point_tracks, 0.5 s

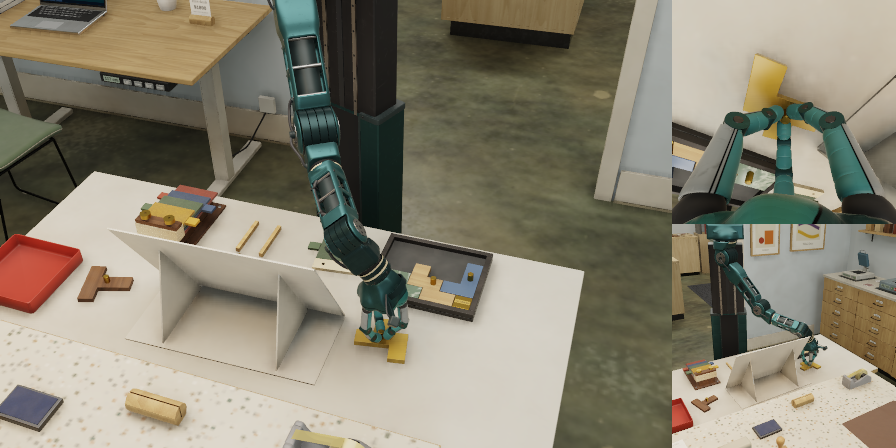R 93 217 1531, 4 78 62, -94 -18 28, 6, tips 0 -9 152, 11 6 153, -11 6 152. Base. Camera 1995, -4 -78 -62
0: (381.3, 287.5, 1.456)
1: (387.6, 332.3, 1.528)
2: (375.0, 329.5, 1.535)
3: (0.000, -0.009, 0.152)
4: (0.011, 0.006, 0.153)
5: (-0.011, 0.006, 0.152)
base: (0.000, 0.000, 0.000)

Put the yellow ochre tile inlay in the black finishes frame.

0: (385.3, 259.9, 1.431)
1: (393.0, 307.1, 1.501)
2: (377.3, 303.6, 1.511)
3: (0.000, 0.012, 0.139)
4: (-0.017, -0.010, 0.132)
5: (0.014, -0.008, 0.133)
